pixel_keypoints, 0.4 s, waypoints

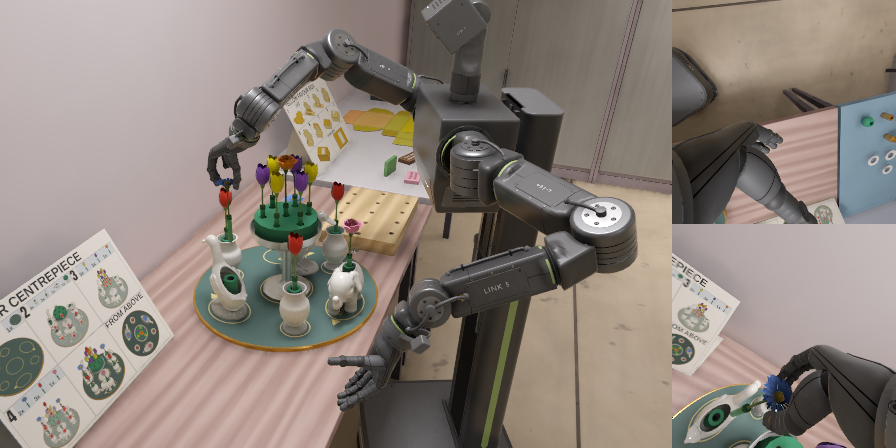R -243 -92 1314, 1 89 46, -85 -24 47, 36, tips 12 12 104, 20 60 105, 6 62 105, -8 35 49, -19 34 44. L 5 263 982, -95 28 -12, -18 -84 -51, 81, tips 13 12 103, 17 -91 104, 4 -92 105, -11 -92 102, -23 -90 84. Base. Camera 864, 3 -88 -48

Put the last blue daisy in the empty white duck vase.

R385414522396491523382484518t499507499i500497500m500497499r500500500l500500500 L570703500496702500507767500t500500500i500500500m500501500r500500500l500500500 B500500500
